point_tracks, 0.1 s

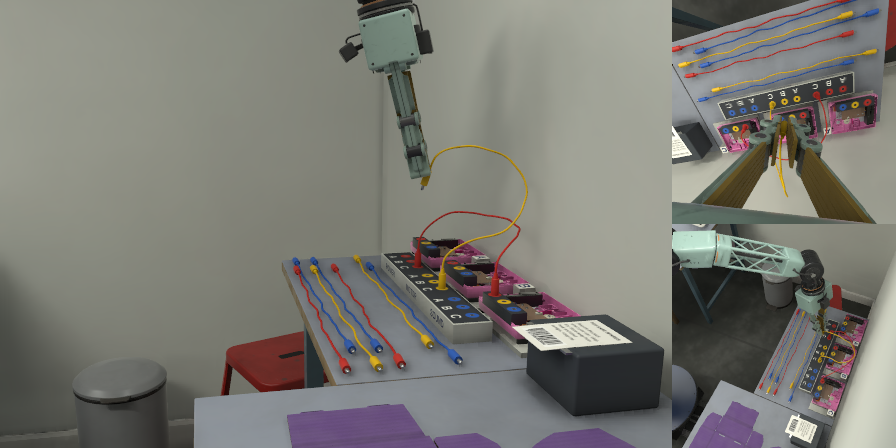R 137 -101 1163, 23 96 18, 18 -22 96, 10. Base. Camera 385, 0 -98 -21
0: (402.0, 90.3, 1.142)
1: (417.0, 163.2, 1.148)
2: (418.2, 160.8, 1.177)
base: (0.000, 0.000, 0.000)

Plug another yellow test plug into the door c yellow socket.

0: (414.1, 98.5, 1.095)
1: (439.9, 170.9, 1.108)
2: (438.6, 169.1, 1.128)
